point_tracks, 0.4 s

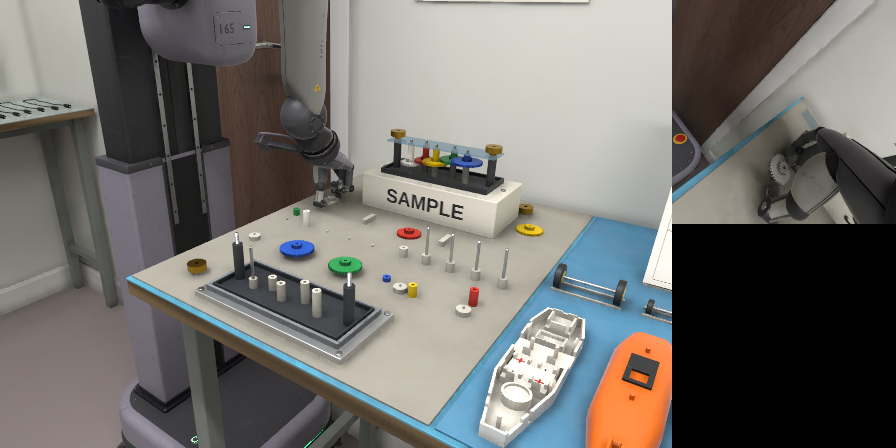R -9 -37 945, 0 92 40, 52 -34 78, 24, tips 13 14 91, 13 64 91, 5 37 62, -8 34 55. Base. Camera 342, 0 -92 -40
0: (330.1, 136.3, 0.897)
1: (323.6, 206.0, 0.928)
2: (336.6, 198.4, 0.962)
3: (0.013, 0.014, 0.091)
4: (0.013, 0.064, 0.091)
5: (0.005, 0.037, 0.062)
6: (-0.008, 0.034, 0.055)
base: (0.000, 0.000, 0.000)

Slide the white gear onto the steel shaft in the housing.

0: (330.2, 136.4, 0.897)
1: (324.9, 205.4, 0.931)
2: (335.6, 199.1, 0.959)
3: (0.014, 0.019, 0.091)
4: (0.014, 0.059, 0.091)
6: (-0.008, 0.034, 0.054)
